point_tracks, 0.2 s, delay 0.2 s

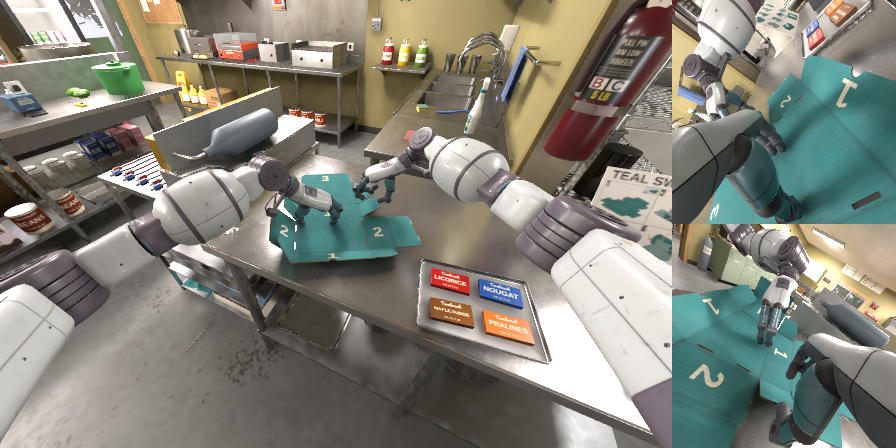R 121 -83 857, -19 73 66, -98 -15 -12, 26, tips 24 26 133, 25 89 135, 8 54 93. L -58 -9 801, -1 53 85, -99 12 -8, 81, tips 20 -4 153, 28 -103 155, 6 -108 155. Base. Head 0 42. Camera 551, 0 -75 -67
0: (379.6, 170.3, 0.778)
1: (375.3, 200.7, 0.860)
2: (362.8, 198.7, 0.854)
3: (0.024, 0.026, 0.133)
4: (0.025, 0.089, 0.135)
5: (0.008, 0.054, 0.093)
10: (315.3, 198.0, 0.699)
11: (302.3, 222.0, 0.797)
12: (332.6, 218.4, 0.805)
13: (0.020, -0.004, 0.153)
14: (0.028, -0.103, 0.155)
15: (0.006, -0.108, 0.155)
base: (0.000, 0.000, 0.000)
head: (0.001, 0.733)

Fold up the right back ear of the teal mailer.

0: (375.8, 170.4, 0.767)
1: (372.2, 200.6, 0.851)
2: (360.2, 198.9, 0.846)
3: (0.025, 0.027, 0.133)
4: (0.025, 0.084, 0.135)
10: (315.9, 201.5, 0.710)
11: (302.7, 224.8, 0.807)
12: (332.4, 221.6, 0.816)
13: (0.022, -0.008, 0.154)
14: (0.030, -0.108, 0.155)
15: (0.006, -0.109, 0.155)
base: (0.000, 0.000, -0.001)
